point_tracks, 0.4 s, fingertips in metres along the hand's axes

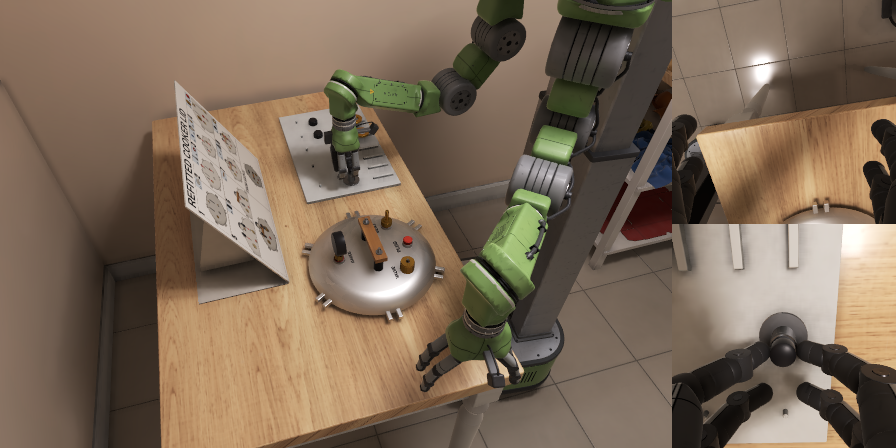R 24 -148 1407, 2 70 72, 26 69 -68, 19, tips 18 -18 146, 18 17 146, -18 17 146, -18 -17 146. L 219 246 856, 3 69 72, -100 7 -3, 126, tips 18 74 147, 18 -74 147, -18 -74 147, -18 74 147. Base. Camera 1730, -3 -70 -72
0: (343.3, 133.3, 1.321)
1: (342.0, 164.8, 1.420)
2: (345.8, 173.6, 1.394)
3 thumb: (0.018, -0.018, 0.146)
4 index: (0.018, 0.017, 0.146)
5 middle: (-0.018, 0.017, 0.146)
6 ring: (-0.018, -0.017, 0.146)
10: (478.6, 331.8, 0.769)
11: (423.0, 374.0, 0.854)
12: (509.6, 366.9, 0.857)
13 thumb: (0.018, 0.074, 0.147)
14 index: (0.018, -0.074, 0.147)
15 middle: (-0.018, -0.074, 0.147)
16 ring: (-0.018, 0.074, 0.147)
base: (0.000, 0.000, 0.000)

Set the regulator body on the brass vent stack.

0: (343.3, 133.3, 1.321)
1: (342.4, 165.8, 1.417)
2: (345.4, 172.6, 1.397)
3 thumb: (0.018, -0.012, 0.145)
4 index: (0.018, 0.008, 0.143)
5 middle: (-0.018, 0.008, 0.143)
6 ring: (-0.018, -0.007, 0.143)
10: (478.6, 331.8, 0.769)
11: (422.9, 374.0, 0.854)
12: (509.6, 367.0, 0.857)
